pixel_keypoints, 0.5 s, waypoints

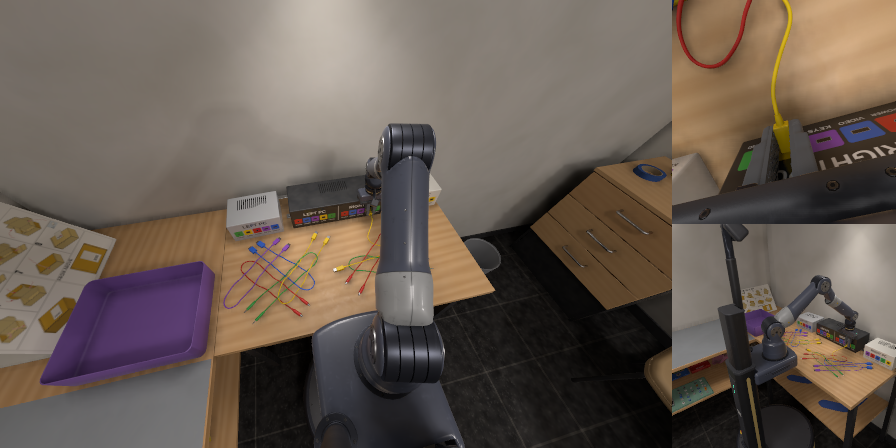R 143 -52 944, 0 63 78, -98 17 -13, 14. Base. Head -12 53. Camera 770, 0 -61 -79

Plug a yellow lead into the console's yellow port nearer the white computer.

R536449498537478501528481500 B501500500
